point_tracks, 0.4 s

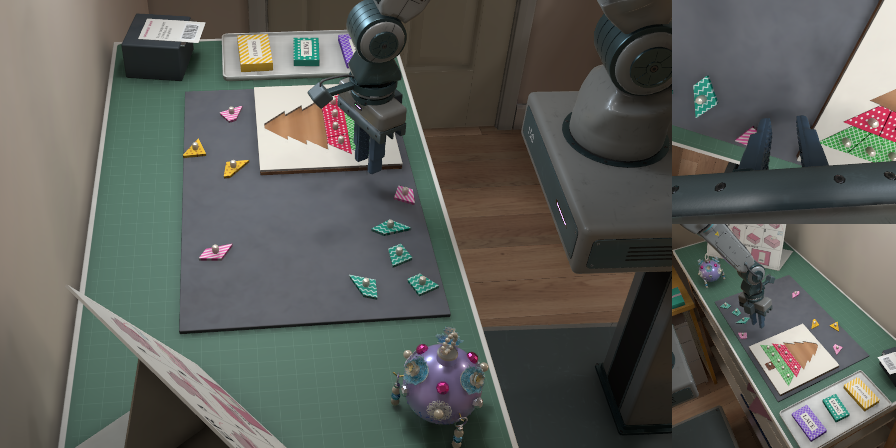R 50 -100 1392, -2 73 68, -55 -58 61, 25. Camera 924, 3 -74 -67
0: (371.4, 92.8, 1.310)
1: (375.7, 165.8, 1.378)
2: (359.1, 150.2, 1.405)

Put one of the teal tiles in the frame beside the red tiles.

0: (394.1, 130.3, 1.256)
1: (397.5, 204.8, 1.323)
2: (379.7, 187.9, 1.350)
